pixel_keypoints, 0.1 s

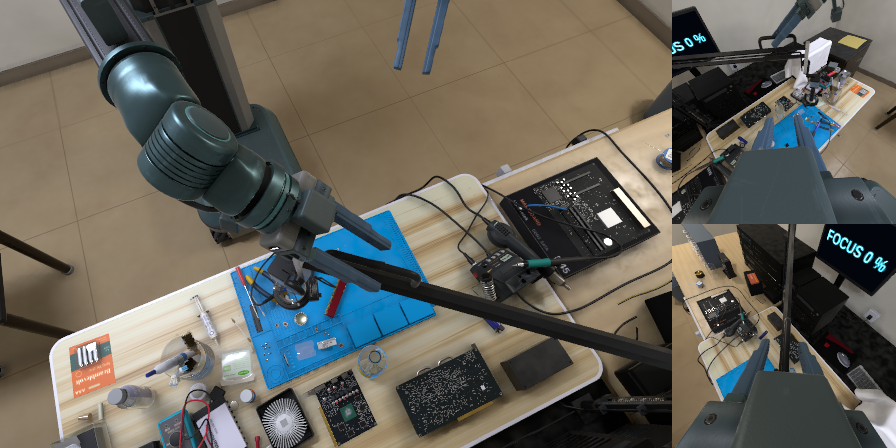R 45 46 473, 73 46 51, -28 88 -38, 42. L 110 -230 574, -19 96 22, -97 -22 12, 29. Camera 981, -2 -41 -91

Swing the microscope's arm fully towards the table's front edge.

R459484499540539486534573513 L596131500
